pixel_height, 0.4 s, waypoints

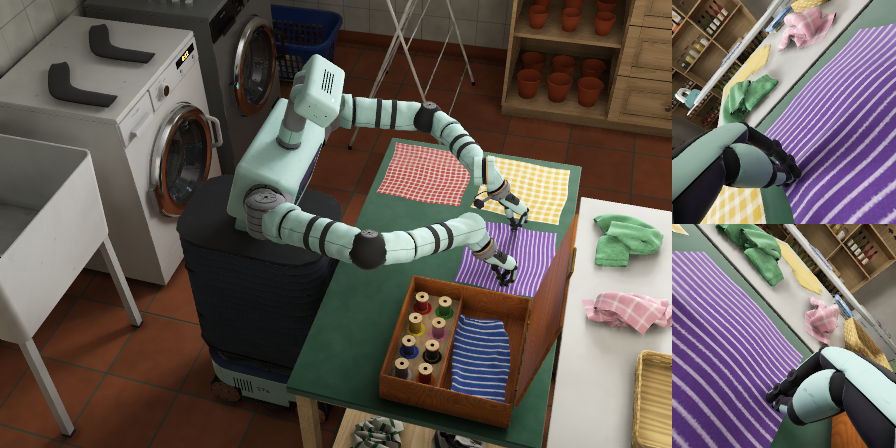R 359 1529 1350, 0 100 1, 95 0 -31, 0, tips 11 39 102, 19 39 104, 2 41 105. L 422 1531 1546, 1 100 -1, -96 1 30, 0, tips 11 -43 104, 20 -39 103, 2 -44 107. Base. Camera 1550, -4 69 72, 100 5 0

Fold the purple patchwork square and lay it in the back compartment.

R501279021500500501565t499456502i503542503m499542502 L512226020500500499564t498546501i503457503m499461501 B500501500
